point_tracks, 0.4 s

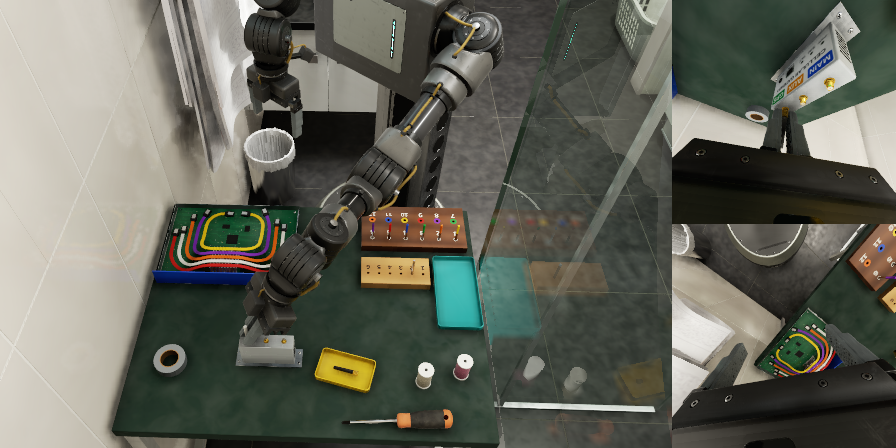R -129 -229 1277, 0 63 77, 75 51 -42, 110. L -166 210 1106, -49 70 51, 40 70 -59, 8. Camera 1077, 0 -63 -77
0: (271.1, 72.4, 1.184)
1: (255.4, 105.5, 1.305)
2: (297.6, 131.2, 1.250)
10: (275.3, 293.3, 1.044)
11: (249.7, 340.1, 1.097)
12: (245.0, 328.0, 1.114)

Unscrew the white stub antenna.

0: (271.2, 72.2, 1.185)
1: (255.4, 105.4, 1.305)
2: (297.6, 131.1, 1.250)
10: (266.2, 282.2, 1.060)
11: (250.7, 336.8, 1.102)
12: (243.2, 330.7, 1.110)
